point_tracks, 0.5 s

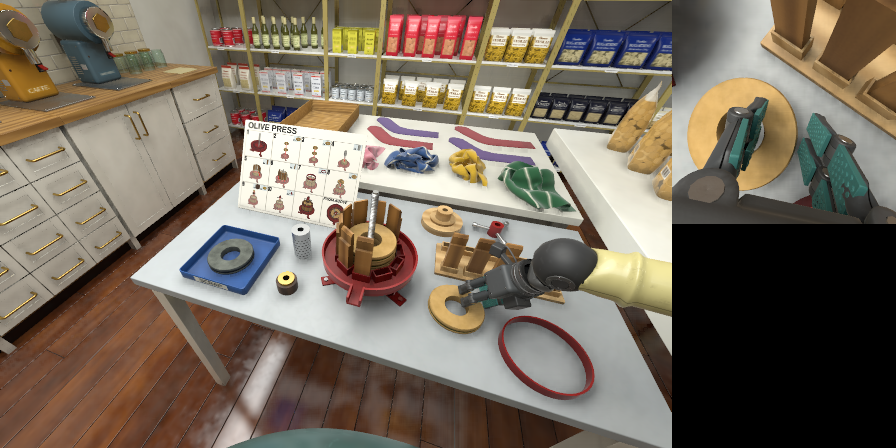R 336 171 659, -18 45 87, 98 10 15, 46. Head 11 40. Camera 1353, 0 -77 -64
0: (513.3, 281.4, 0.554)
1: (463.2, 294.1, 0.654)
2: (488.2, 295.6, 0.664)
head: (0.186, 0.698)

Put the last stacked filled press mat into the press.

0: (512.5, 283.0, 0.557)
1: (470.4, 295.8, 0.660)
2: (480.1, 296.4, 0.664)
head: (0.189, 0.696)
